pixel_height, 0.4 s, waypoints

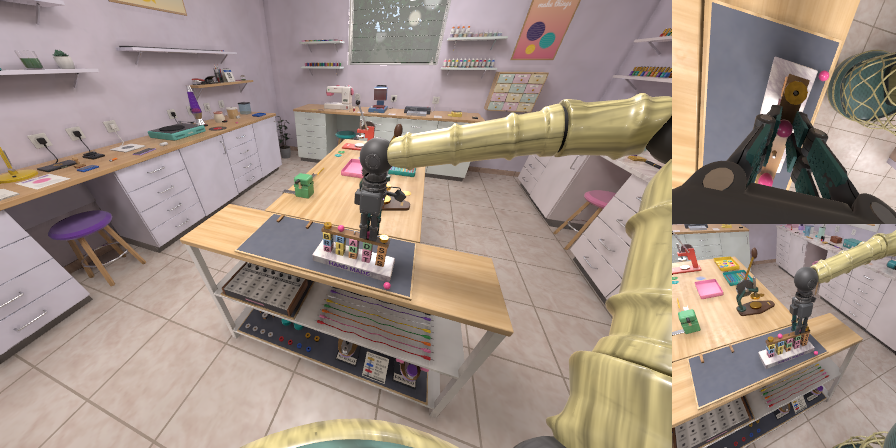R 102 418 538, 0 100 -1, -36 -1 -93, 18. Base. Head -12 36. Camera 578, 0 59 81, 100 0 0

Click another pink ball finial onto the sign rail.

R368234147500500500482 B500500500 E502500
